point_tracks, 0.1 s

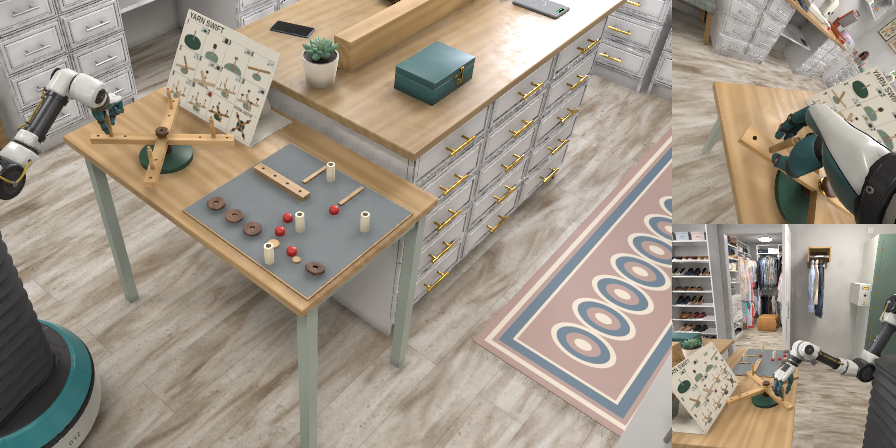R -664 -287 1993, 1 69 73, -7 -72 69, 23, tips 15 27 124, 25 64 126, 6 67 125, -10 41 60, -22 40 54. Base. Camera 2088, 2 -73 -69
0: (96.3, 90.5, 1.906)
1: (105.8, 129.3, 1.978)
2: (108.2, 120.0, 2.008)
3: (0.015, 0.027, 0.124)
4: (0.025, 0.064, 0.126)
5: (0.006, 0.067, 0.125)
6: (-0.010, 0.041, 0.060)
7: (-0.022, 0.040, 0.054)
base: (0.000, 0.000, 0.000)

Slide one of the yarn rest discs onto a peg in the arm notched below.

0: (96.3, 90.5, 1.906)
1: (105.8, 129.7, 1.977)
2: (108.3, 119.7, 2.009)
3: (0.015, 0.026, 0.124)
4: (0.024, 0.068, 0.125)
5: (0.006, 0.068, 0.125)
6: (-0.010, 0.041, 0.063)
7: (-0.021, 0.039, 0.057)
